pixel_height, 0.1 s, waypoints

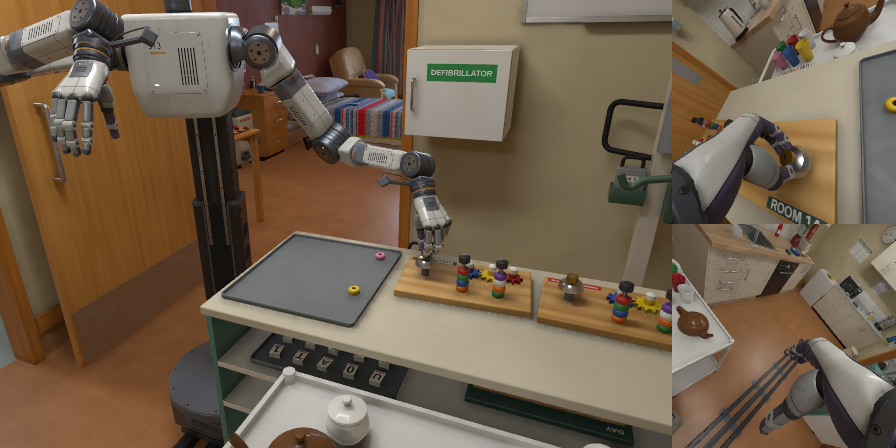R -430 191 868, 0 100 0, -4 0 -100, 96, tips 15 -12 123, 21 106 124, 4 106 125, -13 107 122, -28 104 102. L 219 549 1122, 0 100 1, -27 -1 96, 17, tips 15 -30 124, 23 -62 125, 6 -63 125, -10 -43 56, -22 -42 51. Base. Camera 640, -1 39 92, 100 2 0

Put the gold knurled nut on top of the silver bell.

R099139448500500500500 L425250090499557501486t501488497i499505499m500507497r500500500l500500500 B500500500
